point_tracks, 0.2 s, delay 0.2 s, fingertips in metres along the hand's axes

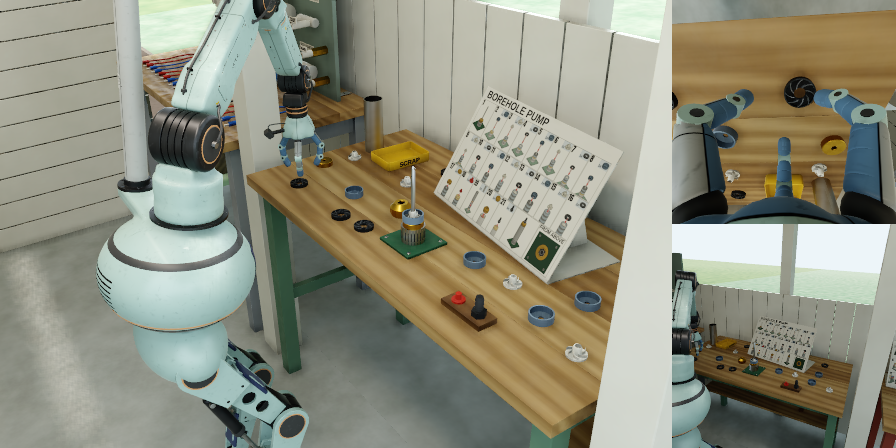R -98 -169 1972, 5 87 48, 3 -48 87, 77, tips 0 -47 147, 40 23 147, -40 24 146. Base. Camera 880, -6 -87 -49
0: (297.1, 124.0, 1.914)
1: (299.2, 170.8, 1.930)
2: (301.8, 156.9, 2.015)
3 thumb: (0.000, -0.047, 0.147)
4 index: (0.040, 0.023, 0.147)
5 middle: (-0.040, 0.024, 0.146)
base: (0.000, 0.000, 0.000)

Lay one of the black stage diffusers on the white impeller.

0: (291.4, 125.5, 1.938)
1: (293.5, 171.8, 1.954)
2: (296.2, 157.6, 2.039)
4 index: (0.041, 0.023, 0.146)
